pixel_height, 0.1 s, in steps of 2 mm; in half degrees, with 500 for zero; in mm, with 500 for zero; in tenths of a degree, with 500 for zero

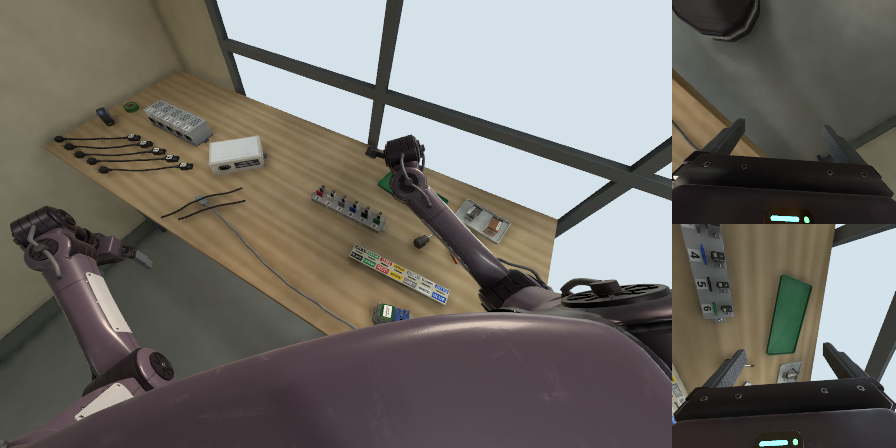R 209 556 506, 31 85 42, 34 -51 79, 110. L -559 621 251, 0 100 0, -97 0 -25, 110. Base. Camera 1537, 0 85 53, 100 0 0

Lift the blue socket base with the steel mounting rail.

R389177493506460481500 L122268458500500500500 B500500500
